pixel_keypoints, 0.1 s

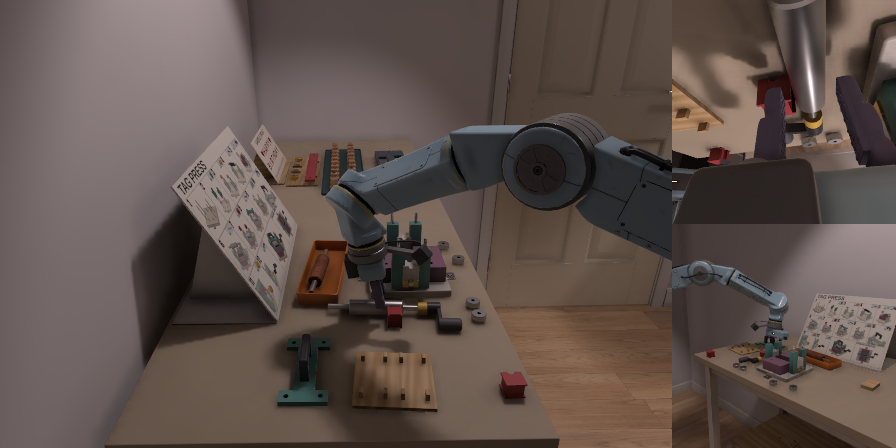R 78 134 888, 23 90 37, 8 -40 91, 37. Base. Camera 529, -3 -91 -41

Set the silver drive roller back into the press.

R528535508542636508542610507 B500500500
